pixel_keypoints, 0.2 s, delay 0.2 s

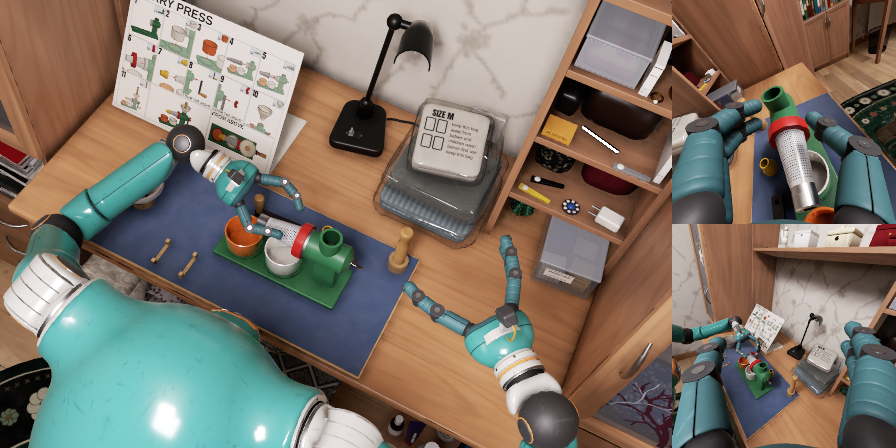R 172 64 1080, -38 -76 53, 92 -39 10, 126, tips 0 -75 146, 12 74 147, -12 74 147. L -94 -10 1468, 80 60 5, -60 80 -7, 48, tips 0 33 146, 12 -32 147, -12 -33 147. Base. Camera 1442, 8 -54 -84

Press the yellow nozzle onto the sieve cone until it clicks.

R665675500 L439379488469464512484435524t500492498i500508498m500508499 B500500500
